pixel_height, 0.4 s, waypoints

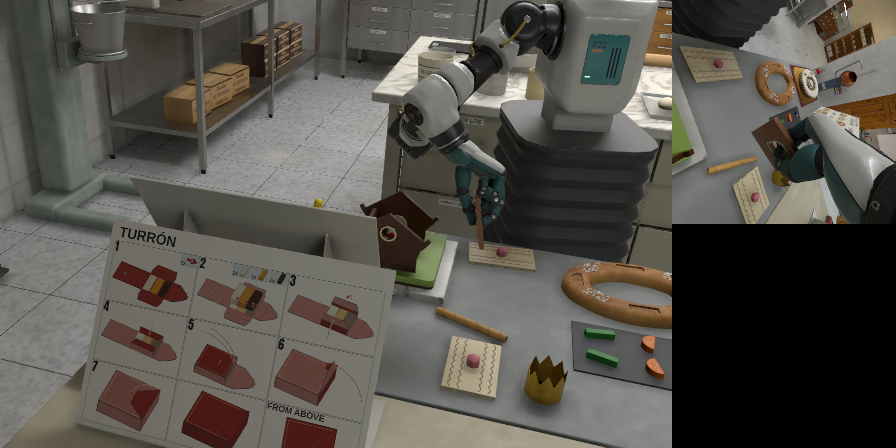R 276 529 1069, 3 92 -39, 97 6 22, 0, tips 14 39 124, 23 49 123, 5 55 126, -10 43 56, -22 41 51. Base. Camera 730, 2 46 89, 100 -5 0

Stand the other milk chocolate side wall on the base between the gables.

R421189196536508516500t497511496i499498499m500491495r500499500l500500500 B500500500
